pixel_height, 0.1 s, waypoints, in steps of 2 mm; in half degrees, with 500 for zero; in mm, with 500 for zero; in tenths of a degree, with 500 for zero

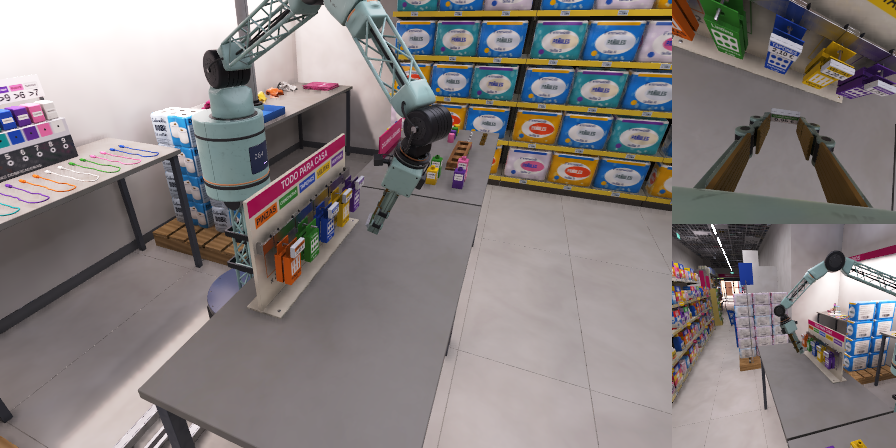R 117 552 988, -28 91 30, 30 -22 93, 53. Base. Camera 1574, -1 50 87, 100 1 0

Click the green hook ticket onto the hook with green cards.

R347226521498504539491 B500500499
